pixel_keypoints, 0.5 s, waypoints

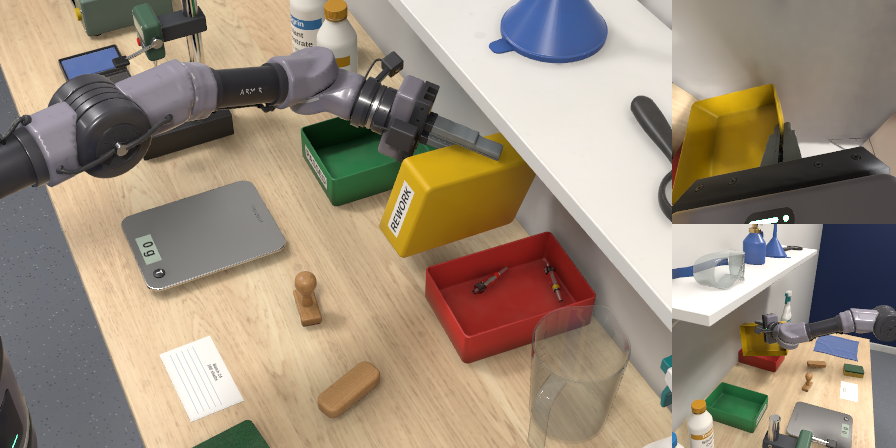R 207 -94 1493, 92 38 -8, 21 -66 -72, 3. Camera 1231, -3 -71 -71

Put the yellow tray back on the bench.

R574338488640412516647408516
